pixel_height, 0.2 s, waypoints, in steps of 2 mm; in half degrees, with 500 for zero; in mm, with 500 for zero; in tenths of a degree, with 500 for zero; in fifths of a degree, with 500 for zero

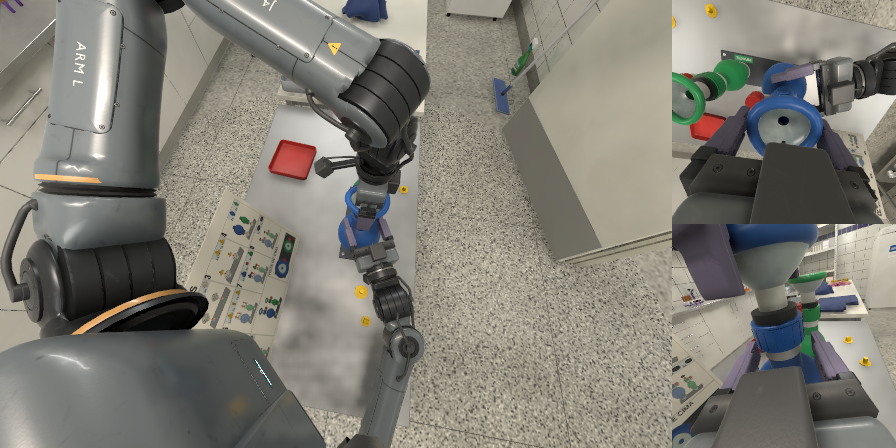R 67 554 241, -27 0 96, 96 0 27, 74. L 66 462 241, 0 100 0, -17 0 -99, 94. Base. Head 49 67. Camera 1507, 0 92 39, 100 0 0

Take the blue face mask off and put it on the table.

R361219476500500500460 L365203522500500500460 B500500500 E499500
